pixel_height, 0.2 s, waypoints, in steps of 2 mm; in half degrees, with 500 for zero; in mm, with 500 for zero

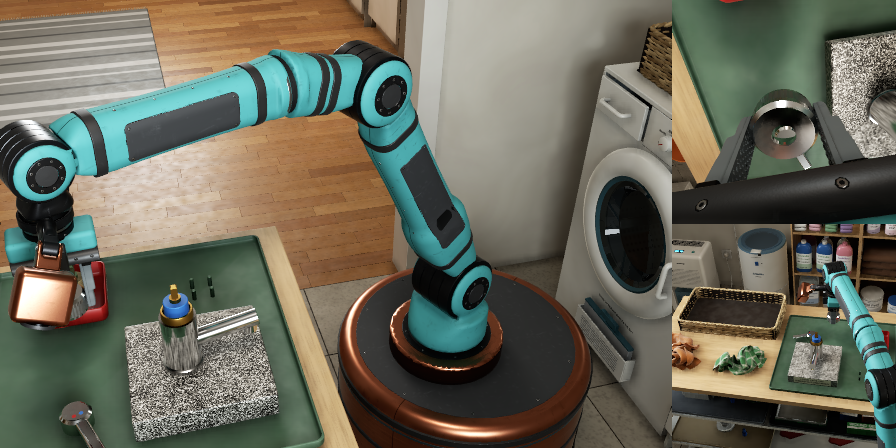R -372 713 844, 0 100 0, 94 0 35, 54. Camera 1712, 0 57 82, 100 -1 0

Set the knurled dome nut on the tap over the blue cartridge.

R081272525500474500490
